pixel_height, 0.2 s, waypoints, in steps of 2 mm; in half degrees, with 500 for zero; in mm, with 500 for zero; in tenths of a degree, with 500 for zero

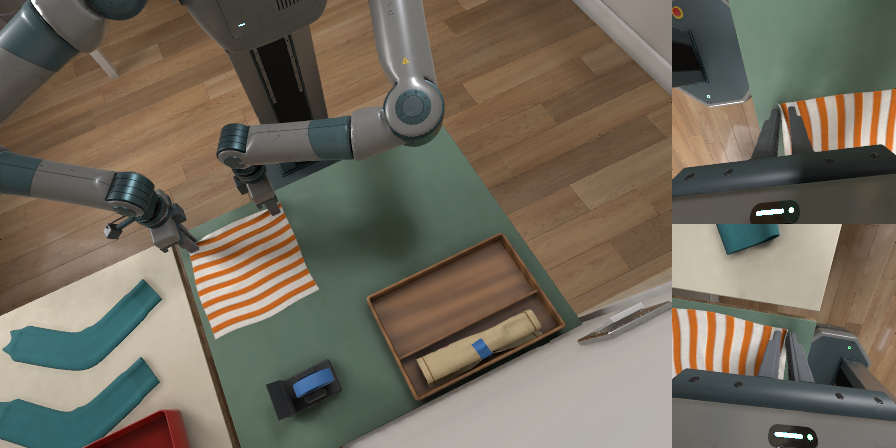R -459 909 337, 2 100 -4, -42 4 91, 12. L -259 909 429, 2 100 -4, 42 -4 -91, 16. Base. Camera 1702, -10 92 38, 99 11 0

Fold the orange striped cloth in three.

R191244396500500500488 L272206395500500500484 B500500500
